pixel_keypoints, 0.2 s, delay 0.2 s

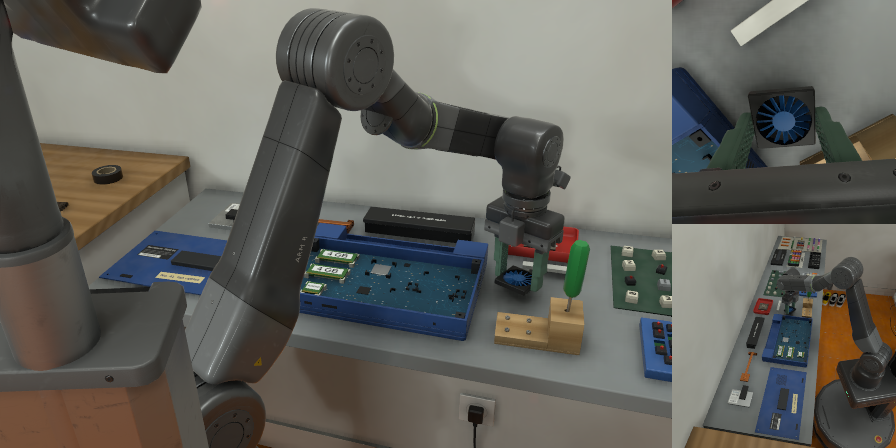R 297 83 1034, 5 88 47, 70 30 -65, 55. Base. Camera 1438, -5 -88 -47

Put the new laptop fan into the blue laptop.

R671418472650509476682535470 B500500500
